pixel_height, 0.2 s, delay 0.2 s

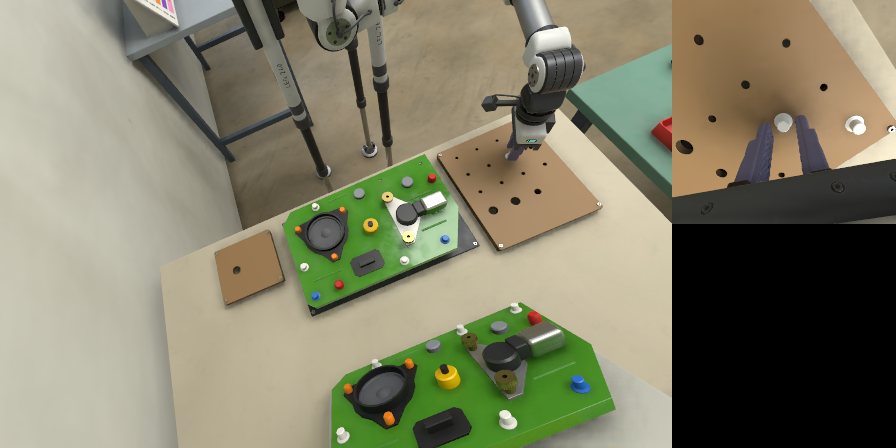R 294 679 457, -1 100 0, 16 1 99, 25. Base. Camera 705, -18 90 40, 98 20 0

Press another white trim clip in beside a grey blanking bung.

R511151017500500500477
